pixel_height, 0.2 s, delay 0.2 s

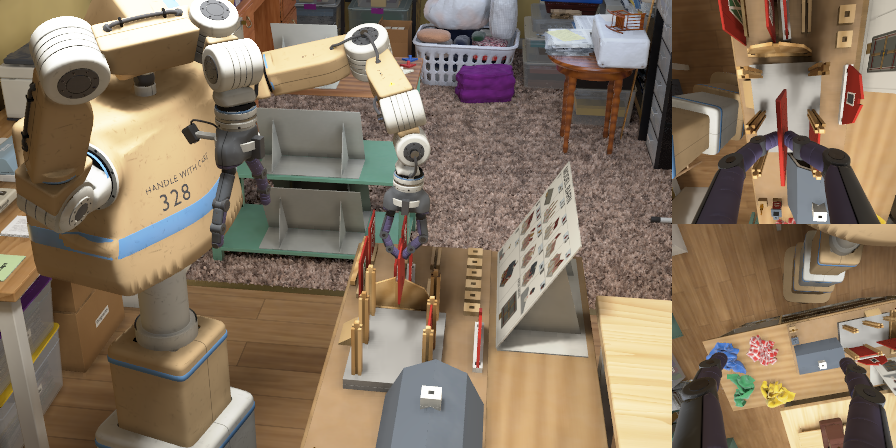R -149 646 1270, 0 100 0, 40 0 92, 126, tips 0 -74 146, 0 74 147. L 122 943 1685, -5 100 0, 99 5 -16, 0, tips 0 6 145, 0 -9 146. Base. Camera 1181, -1 46 89, 100 1 0

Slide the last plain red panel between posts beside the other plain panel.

R242216535 L432235267501500501500t500479487i500532480
